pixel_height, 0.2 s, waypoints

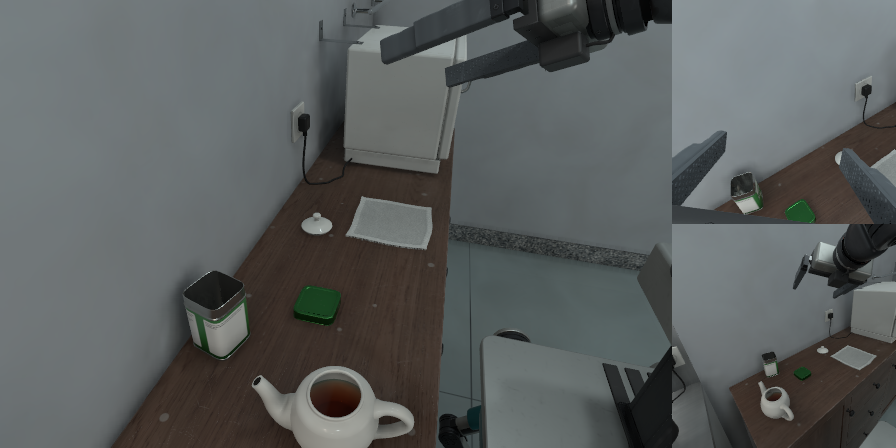R 109 110 504, -72 44 54, 69 33 65, 128. Camera 562, 2 55 83, 100 -3 0

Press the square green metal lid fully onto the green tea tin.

hold
